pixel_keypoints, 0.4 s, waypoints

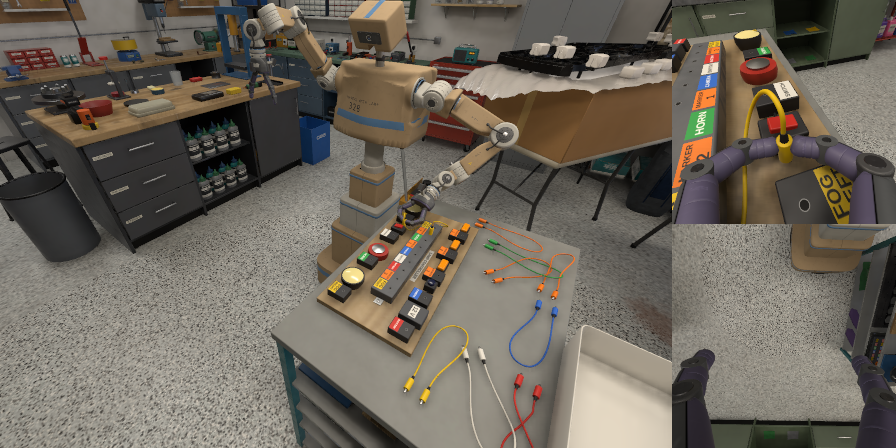R -299 -516 1227, -2 81 59, 78 38 -50, 126, tips 0 -74 146, 0 74 147. L 252 -7 1126, -71 68 -19, -62 -46 63, 8, tips 0 13 130, 0 -11 130. Base. Camera 1551, 0 -80 -60

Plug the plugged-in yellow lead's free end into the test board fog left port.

R423262500 L585466504564496501566499508t500491495i500516490
